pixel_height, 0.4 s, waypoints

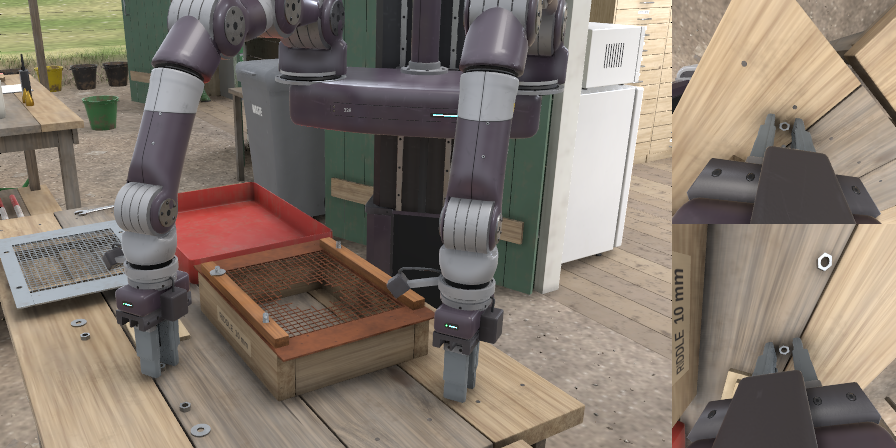R -248 518 864, -1 100 -1, -48 -1 -88, 26. L 162 520 806, 0 100 -1, -48 -1 -88, 26. Base. Camera 532, 0 34 94, 100 0 0

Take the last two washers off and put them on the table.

R159358016500500500500 L459382014500500500499 B500500500
